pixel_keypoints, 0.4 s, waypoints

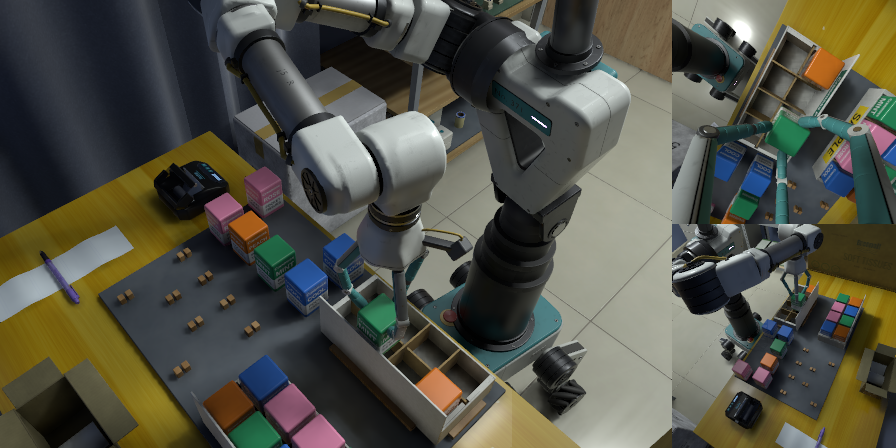R 68 122 801, 1 66 75, -75 51 -43, 46, tips 0 -25 198, 29 14 199, -28 13 199. Base. Camera 822, -1 -66 -75

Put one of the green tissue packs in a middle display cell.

R548584549556639540531670548t500502500i493497498m508498498 B500501500
